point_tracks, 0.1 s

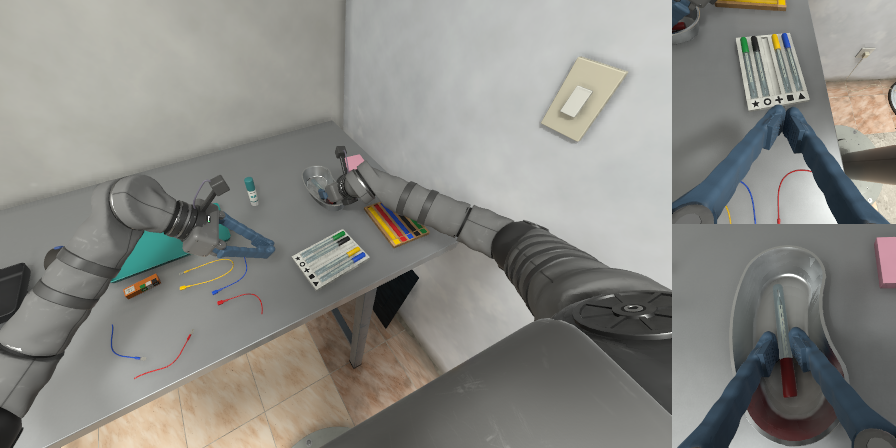R -29 -98 897, -39 -1 92, 84 -40 36, 12. L -147 52 615, 68 33 65, 26 72 -65, 0. Camera 625, 0 -67 -74
0: (341.8, 187.2, 0.787)
1: (321.2, 193.2, 0.892)
2: (330.1, 189.4, 0.903)
10: (211.1, 229.6, 0.537)
11: (266.1, 251.4, 0.608)
12: (265.1, 244.1, 0.621)

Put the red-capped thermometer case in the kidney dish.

0: (341.8, 186.9, 0.787)
1: (319.8, 193.8, 0.890)
2: (331.5, 188.9, 0.905)
